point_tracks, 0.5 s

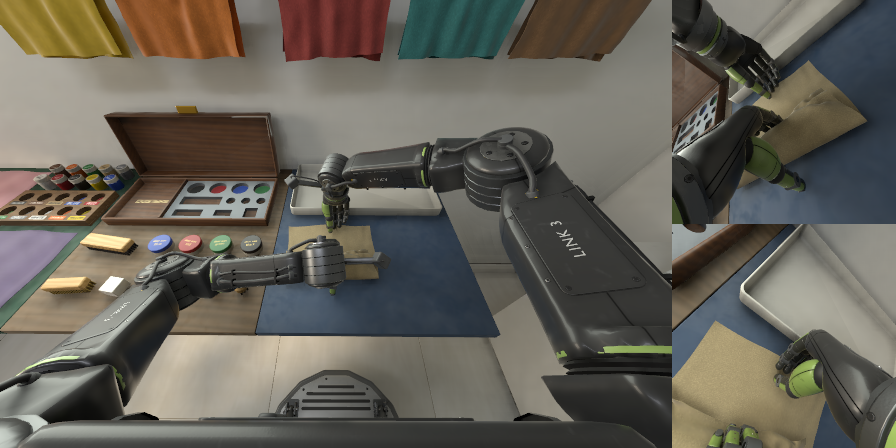R -17 8 673, 0 87 49, -1 -49 87, 5, tips 15 36 124, 21 56 125, 4 57 125, -12 58 122, -28 60 109. L -11 120 575, 0 68 73, 6 73 -68, 93, tips 15 7 125, 21 -101 125, 4 -101 125, -13 -101 121, -27 -99 105. Base. Head 0 49. Camera 1329, 0 -66 -75
0: (329.1, 187.8, 0.615)
1: (329.3, 227.8, 0.662)
2: (329.5, 223.6, 0.684)
3: (0.015, 0.036, 0.124)
4: (0.021, 0.056, 0.125)
5: (0.004, 0.057, 0.125)
6: (-0.012, 0.058, 0.122)
7: (-0.028, 0.060, 0.109)
10: (330.3, 240.7, 0.487)
11: (331.9, 290.4, 0.537)
12: (330.0, 251.9, 0.613)
13: (0.015, 0.007, 0.125)
14: (0.021, -0.101, 0.125)
15: (0.004, -0.101, 0.125)
16: (-0.013, -0.101, 0.121)
17: (-0.027, -0.099, 0.105)
base: (0.000, 0.000, 0.000)
head: (0.002, 0.850)

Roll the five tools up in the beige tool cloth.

0: (329.2, 188.0, 0.616)
1: (329.4, 228.2, 0.662)
2: (329.6, 223.6, 0.686)
3: (0.015, 0.035, 0.124)
4: (0.021, 0.062, 0.127)
10: (330.2, 242.3, 0.486)
11: (331.9, 291.8, 0.535)
12: (329.9, 253.7, 0.611)
14: (0.021, -0.101, 0.126)
15: (0.004, -0.098, 0.126)
17: (-0.028, -0.100, 0.105)
